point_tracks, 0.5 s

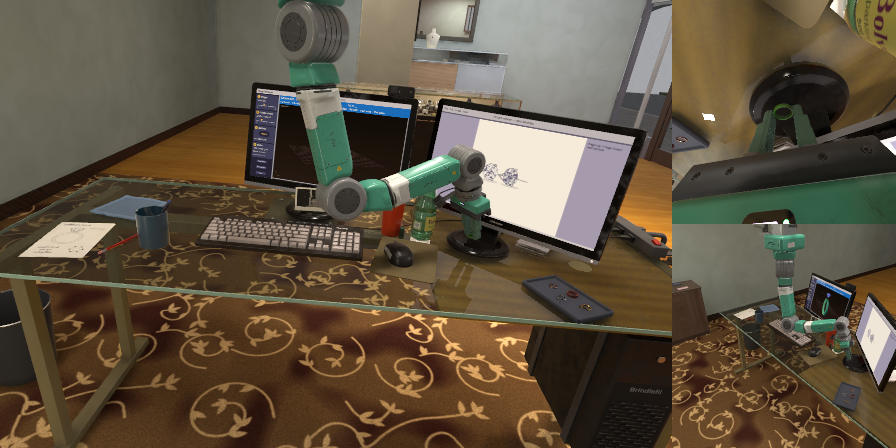R 385 24 1202, 24 83 51, -42 -39 82, 26. Base. Camera 528, 7 -92 -40
0: (467.9, 194.9, 1.141)
1: (476.9, 234.7, 1.183)
2: (465.9, 228.3, 1.221)
base: (0.000, 0.000, 0.000)

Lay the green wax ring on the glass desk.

0: (462.8, 196.0, 1.038)
1: (472.8, 241.1, 1.072)
2: (464.3, 233.7, 1.111)
